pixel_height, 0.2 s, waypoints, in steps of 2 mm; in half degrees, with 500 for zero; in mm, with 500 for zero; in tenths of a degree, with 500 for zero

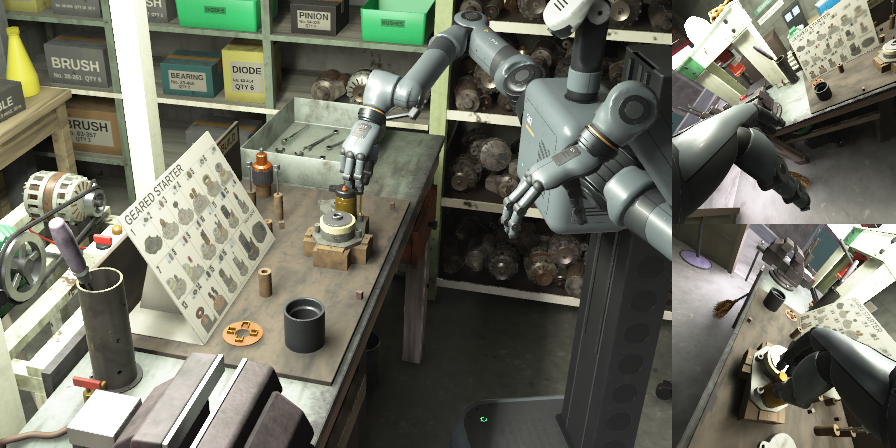R 54 883 1745, -3 100 -3, -54 -4 -84, 18, tips 16 30 123, 25 65 125, 6 64 125, -13 40 66. L 330 672 1193, 0 100 -1, 100 0 8, 96, tips 17 13 122, 29 -106 123, 6 -107 125, -18 -107 121. Base. Camera 1848, 0 49 87, 100 1 0

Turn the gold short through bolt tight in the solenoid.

R361181482500461500501t501499501i500500500m500500500r500500501 L544218588 B500500500
